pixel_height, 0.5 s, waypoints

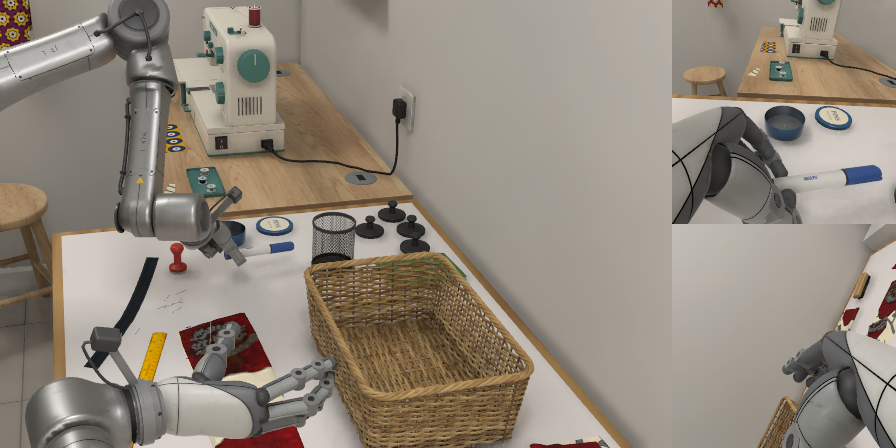R -45 556 801, 47 -5 88, 87 16 -46, 104, tips 9 -10 133, 25 112 135, 7 113 135, -11 113 131. L -154 774 1409, 54 79 29, 50 -3 -86, 3, tips 18 -38 122, 19 -66 123, 7 -48 68, -11 -46 60. Camera 820, 2 45 89, 100 -4 0

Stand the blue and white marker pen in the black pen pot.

R276348264500500500500 L250226102470474500497t501494498i501506498m500500500r500500500
